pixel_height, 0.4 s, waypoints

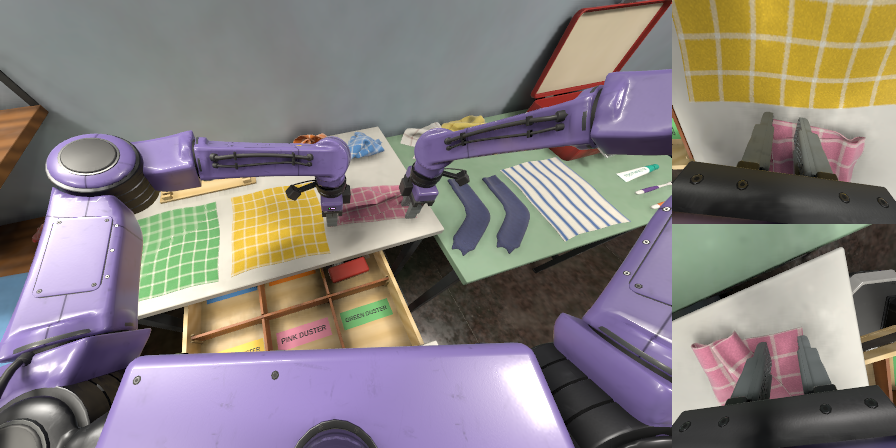R 207 517 372, 0 100 0, 10 0 -99, 32. L -12 517 343, 0 100 0, -7 0 100, 26. Base. Camera 650, 0 85 53, 100 0 0

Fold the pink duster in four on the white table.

R407207130500500499482 L331215130500500500488 B501500500
